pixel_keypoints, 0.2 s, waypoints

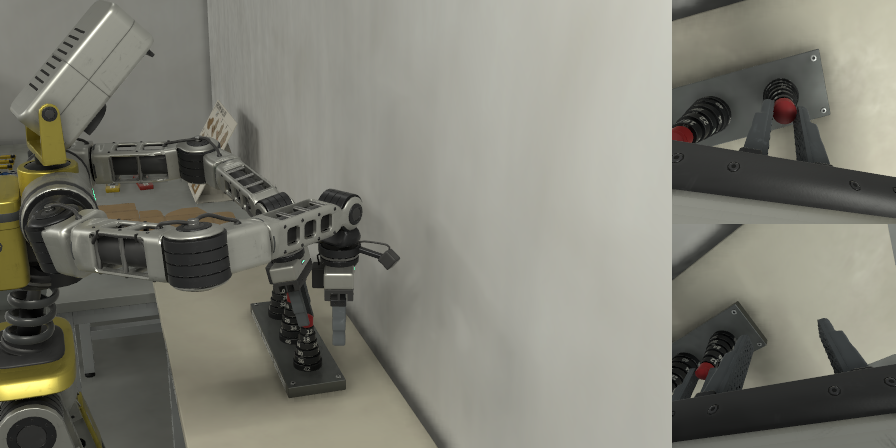R 6 174 1414, 0 94 33, -2 33 -94, 70. L -58 172 1573, 24 93 28, -20 33 -92, 23. Base. Camera 813, 0 -94 -33

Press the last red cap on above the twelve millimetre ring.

R503553500 L452546499467639502470628496
